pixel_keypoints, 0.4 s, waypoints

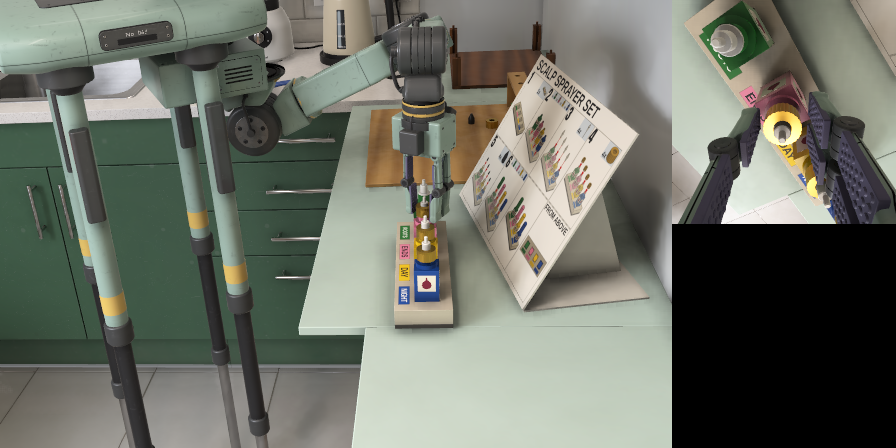R 141 -31 1328, 7 90 44, 82 21 -54, 37. Base. Camera 1585, -7 -89 -44

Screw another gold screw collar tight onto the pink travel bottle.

R586362500572475482603463518 B500500500
